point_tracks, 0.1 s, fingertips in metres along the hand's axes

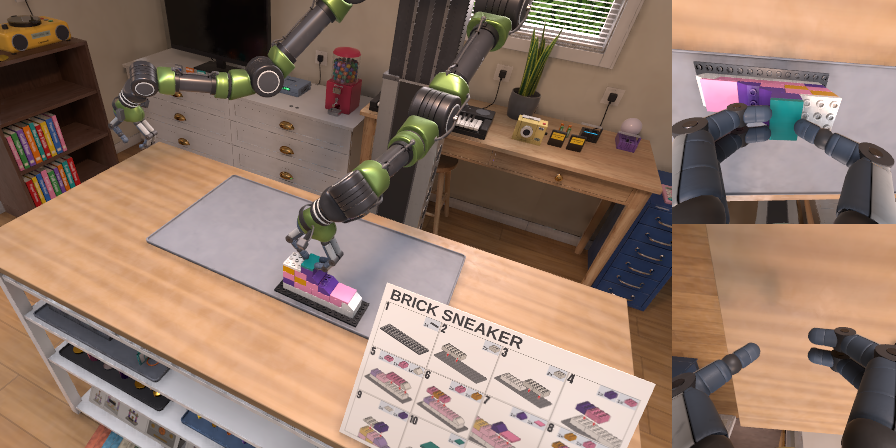R -630 -248 1352, -11 78 61, 96 24 -13, 47, tips 0 -33 130, 12 32 131, -12 31 131. L -56 90 1005, -12 78 62, -88 -37 29, 21, tips 0 19 128, 12 -20 130, -12 -20 129. Base. Camera 1662, 8 -79 -61
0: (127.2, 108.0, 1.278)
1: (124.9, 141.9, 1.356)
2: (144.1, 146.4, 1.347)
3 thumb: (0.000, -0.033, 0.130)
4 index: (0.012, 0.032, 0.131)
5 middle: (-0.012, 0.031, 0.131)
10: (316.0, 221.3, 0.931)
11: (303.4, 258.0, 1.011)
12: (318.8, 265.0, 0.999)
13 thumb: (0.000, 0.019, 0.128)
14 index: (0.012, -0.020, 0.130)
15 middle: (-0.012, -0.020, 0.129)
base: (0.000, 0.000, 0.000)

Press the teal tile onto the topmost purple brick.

0: (126.5, 108.8, 1.277)
1: (124.3, 142.6, 1.355)
2: (143.6, 147.2, 1.346)
10: (316.4, 221.6, 0.931)
11: (307.2, 259.5, 1.009)
12: (316.9, 263.8, 1.002)
13 thumb: (0.000, 0.015, 0.127)
14 index: (0.012, -0.016, 0.129)
15 middle: (-0.012, -0.015, 0.129)
